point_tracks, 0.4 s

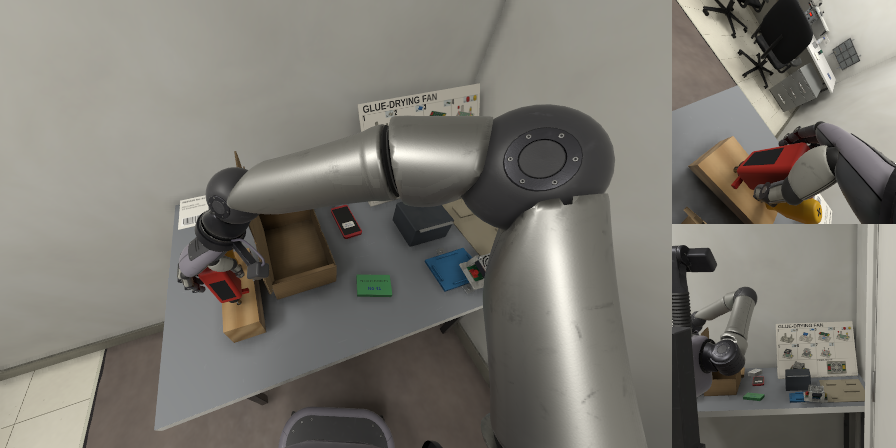R -205 97 445, 4 53 84, -95 29 -14, 55, tips 13 5 105, 18 73 106, 3 72 106, -10 72 102. Base. Head 2 50. Camera 587, 0 -65 -76
0: (180.6, 247.2, 0.344)
1: (239.6, 271.5, 0.451)
2: (196.5, 285.1, 0.440)
3: (0.013, 0.005, 0.105)
4: (0.018, 0.073, 0.106)
5: (0.003, 0.072, 0.106)
6: (-0.010, 0.072, 0.102)
base: (0.000, 0.000, 0.000)
head: (0.041, 0.865)

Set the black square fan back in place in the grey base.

0: (163.0, 226.5, 0.310)
1: (234.1, 257.2, 0.417)
2: (181.4, 273.5, 0.405)
3: (0.013, 0.000, 0.105)
4: (0.018, 0.077, 0.105)
5: (0.003, 0.077, 0.106)
6: (-0.011, 0.077, 0.102)
